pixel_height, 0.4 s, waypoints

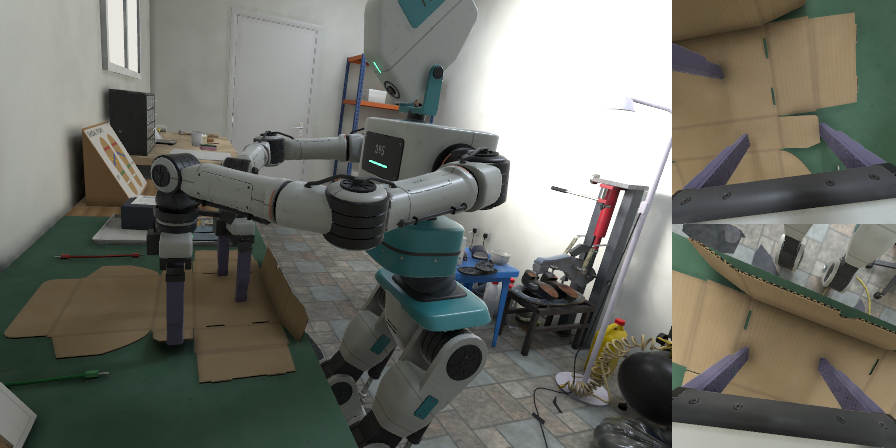R -195 407 826, 0 100 0, 53 0 -85, 128. L -243 381 624, -1 100 3, 35 3 -94, 128. Base. Camera 422, 3 27 96, 99 -12 0

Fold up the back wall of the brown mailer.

R230287001500500500501 L175286081518501506499 B500500500
